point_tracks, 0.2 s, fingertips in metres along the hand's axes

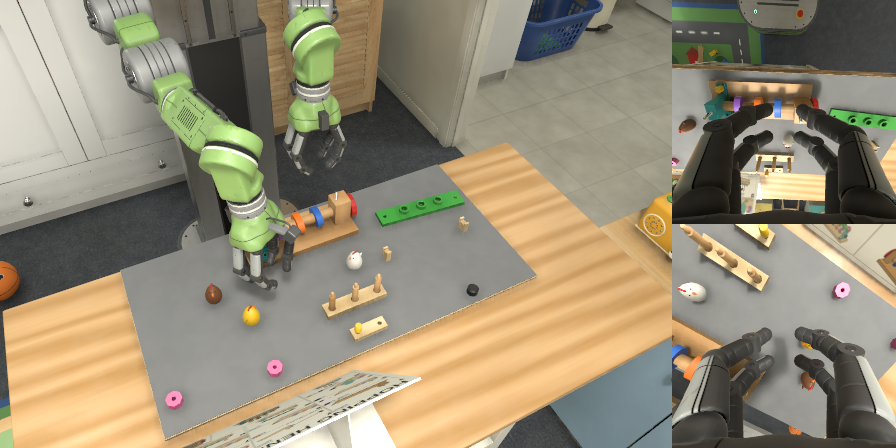R -114 82 920, 14 72 68, -51 64 -57, 25, tips 18 -21 147, 18 20 147, -18 20 146, -18 -20 147. L -41 -124 1037, -1 71 71, 89 -31 32, 25, tips 18 21 147, 18 -20 147, -18 -21 146, -18 21 147. Base. Camera 869, 2 -66 -75
0: (253.0, 219.9, 0.839)
1: (277.3, 260.8, 0.933)
2: (262.4, 278.4, 0.907)
3 thumb: (0.018, -0.021, 0.147)
4 index: (0.018, 0.020, 0.147)
5 middle: (-0.018, 0.020, 0.146)
6 ring: (-0.018, -0.020, 0.147)
10: (312.9, 107.6, 0.952)
11: (324.5, 157.0, 1.044)
12: (303.9, 163.2, 1.030)
13 thumb: (0.018, 0.021, 0.147)
14 index: (0.018, -0.020, 0.147)
15 middle: (-0.018, -0.021, 0.146)
16 ring: (-0.018, 0.021, 0.147)
base: (0.000, 0.000, 0.000)

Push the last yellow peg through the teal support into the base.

0: (285.3, 224.7, 0.837)
1: (309.3, 270.1, 0.923)
2: (290.9, 285.3, 0.901)
3 thumb: (0.018, -0.021, 0.146)
10: (333.6, 104.1, 0.955)
11: (342.8, 151.5, 1.051)
12: (322.6, 157.9, 1.037)
16 ring: (-0.018, 0.020, 0.147)
